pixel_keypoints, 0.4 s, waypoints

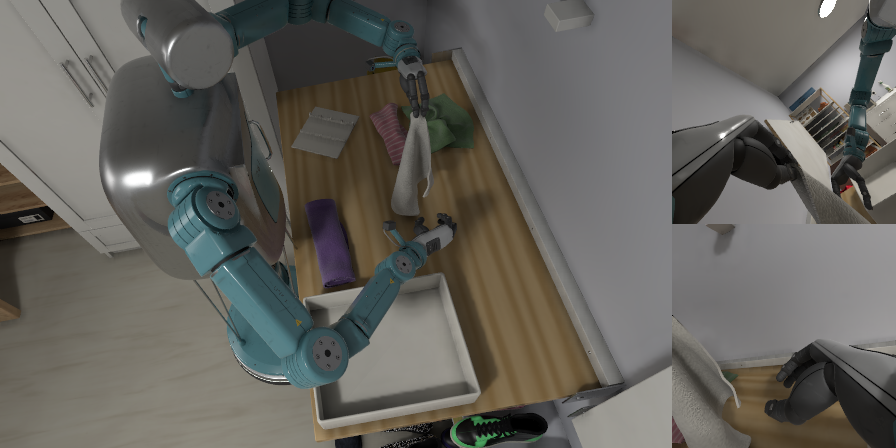R 236 -10 1128, 5 -43 90, 99 -12 -11, 30, tips 15 24 125, 21 69 125, 4 70 125. L 193 -262 1066, 21 97 12, -10 -10 99, 0, tips 13 -38 125, 22 -48 125, 4 -48 125. Base. Camera 1915, -11 -54 -84

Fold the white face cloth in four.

R599524504582492503603489503t500500500i500500500m500500500 L571254500580333503582331496t505475489i497515493m501508496 B500500500
